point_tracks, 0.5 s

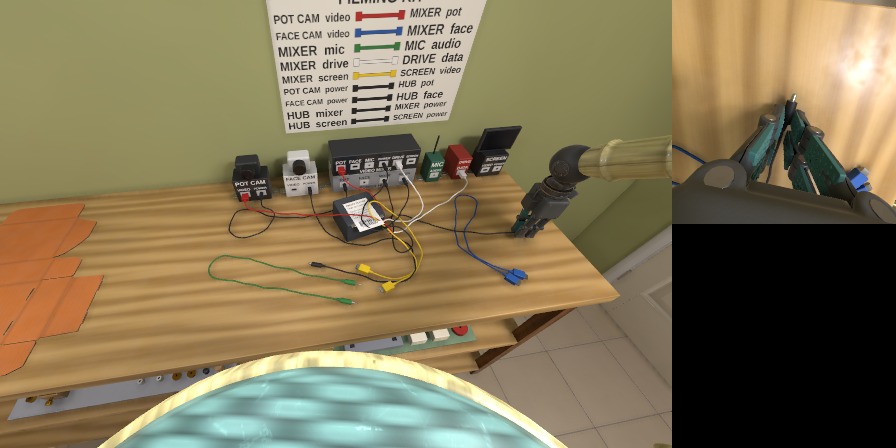R 550 17 794, 3 66 75, -5 75 -66, 11. Base. Head 3 48. Camera 635, 0 -67 -75
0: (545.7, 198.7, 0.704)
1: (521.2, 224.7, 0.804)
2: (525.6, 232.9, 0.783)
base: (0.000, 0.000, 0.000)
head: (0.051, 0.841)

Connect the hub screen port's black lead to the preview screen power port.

0: (548.8, 165.4, 0.724)
1: (522.9, 196.0, 0.820)
2: (529.6, 199.6, 0.810)
